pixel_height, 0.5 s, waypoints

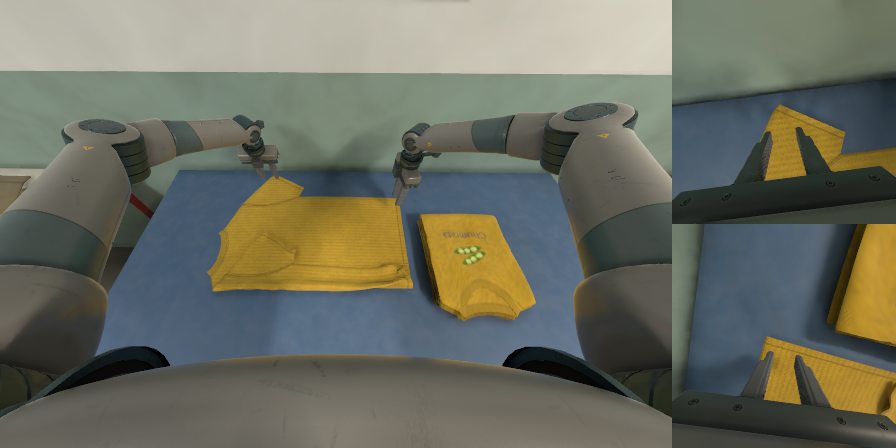R 236 661 562, 0 100 -1, 10 -1 -100, 39. L -271 657 678, 1 97 26, 100 -1 1, 43. Base. Head 0 56. Camera 720, 0 83 55, 100 0 0

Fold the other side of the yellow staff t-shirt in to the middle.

R396195052501511500500 L270173052502500501500 E501500
